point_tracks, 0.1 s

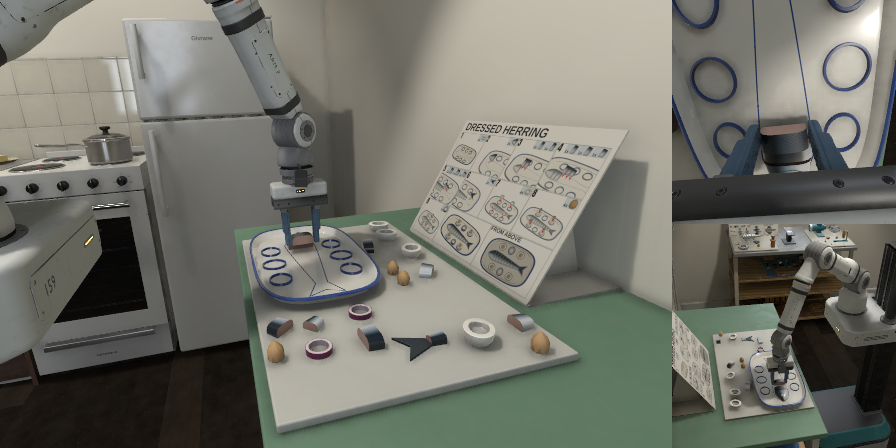R -72 29 870, 5 95 30, -96 12 -24, 49. Camera 327, -4 -96 -29
0: (296.9, 181.2, 0.834)
1: (317.0, 234.4, 0.878)
2: (285.2, 238.7, 0.862)

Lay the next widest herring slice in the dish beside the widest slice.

0: (297.3, 187.0, 0.839)
1: (317.2, 239.6, 0.883)
2: (285.9, 243.9, 0.867)
